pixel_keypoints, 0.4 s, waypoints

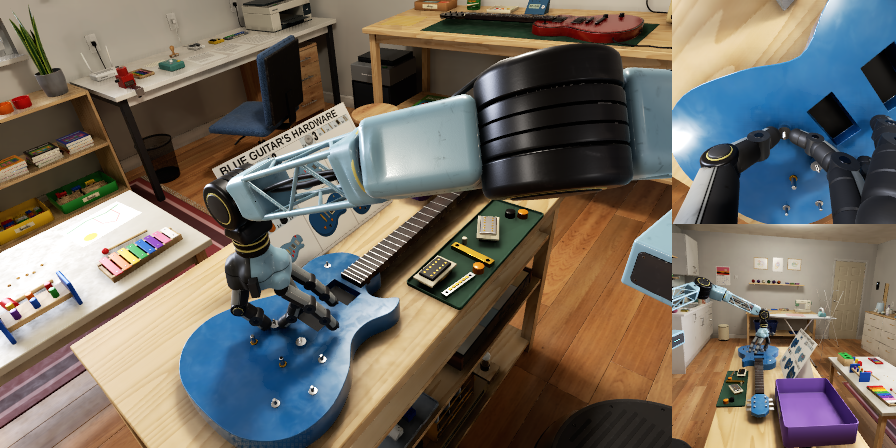R -120 182 868, 11 81 57, 99 -11 -4, 11, tips 0 -17 175, 30 114 165, 0 17 177, -30 113 165. Camera 698, -12 -81 -57

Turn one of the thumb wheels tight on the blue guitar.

R423566495430638495443635498t500500500i500501500m500500500r500500500
